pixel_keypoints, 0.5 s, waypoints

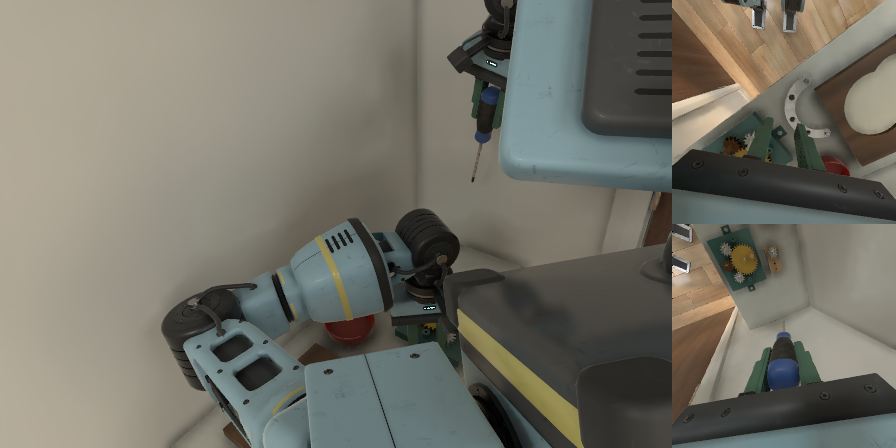R 248 -178 816, 6 64 77, -71 -52 48, 29. L 145 195 800, 11 82 56, -99 10 4, 30. Base. Camera 695, -9 -82 -56

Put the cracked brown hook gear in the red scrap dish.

R665237500655340509645332492 L603573521590649534614666506 B500500500
